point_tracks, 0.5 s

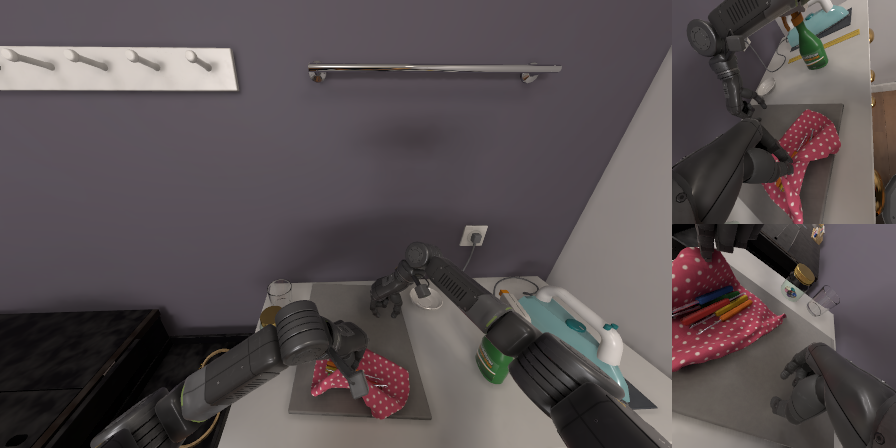R 148 269 668, 14 89 42, -98 5 20, 17, tips 15 25 124, 15 69 125, 6 43 74, -10 40 66, -21 39 60. L 32 311 481, 0 90 44, -72 30 -62, 0, tips 13 -40 126, 18 -49 125, 6 -45 63, -10 -43 56, -22 -42 51. Base. Camera 821, 0 -90 -45
0: (382.8, 281.6, 0.617)
1: (391.0, 313.3, 0.664)
2: (378.4, 313.0, 0.672)
3: (0.015, 0.025, 0.124)
4: (0.015, 0.069, 0.125)
5: (0.006, 0.043, 0.074)
6: (-0.010, 0.040, 0.066)
7: (-0.021, 0.039, 0.060)
10: (351.9, 329.3, 0.428)
11: (346.5, 371.0, 0.475)
12: (352.9, 364.4, 0.487)
13: (0.013, -0.040, 0.126)
14: (0.018, -0.049, 0.125)
15: (0.006, -0.045, 0.063)
16: (-0.010, -0.043, 0.056)
17: (-0.022, -0.042, 0.051)
base: (0.000, 0.000, 0.000)

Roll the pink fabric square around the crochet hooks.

0: (382.9, 281.6, 0.617)
1: (391.1, 313.4, 0.664)
2: (378.5, 313.0, 0.671)
4: (0.015, 0.070, 0.125)
6: (-0.010, 0.041, 0.065)
10: (352.0, 329.4, 0.428)
11: (346.6, 371.1, 0.475)
12: (353.0, 364.5, 0.487)
13: (0.017, -0.060, 0.119)
14: (0.020, -0.033, 0.118)
17: (-0.021, -0.041, 0.052)
